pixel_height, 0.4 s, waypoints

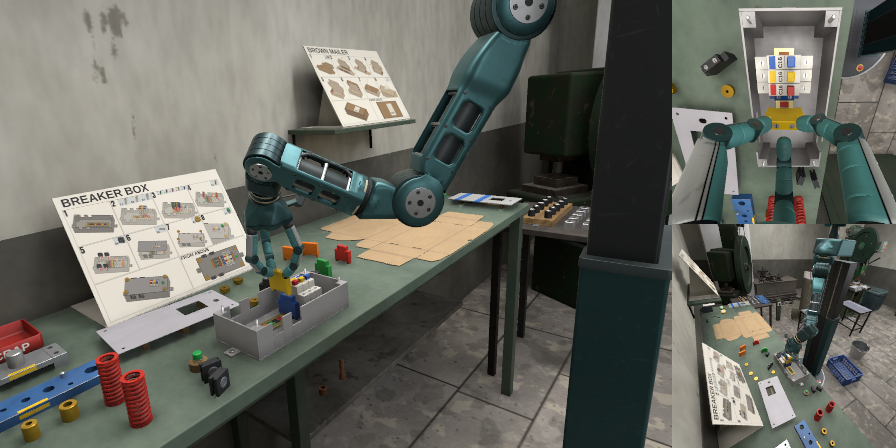R -139 314 819, 2 100 4, 35 3 -94, 24, tips 0 -25 152, 22 13 152, -10 6 147. Base. Camera 433, -1 27 96, 100 6 0

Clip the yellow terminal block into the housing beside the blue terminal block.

R276287080501500499486t500510496i489492495m500500500 B500500500
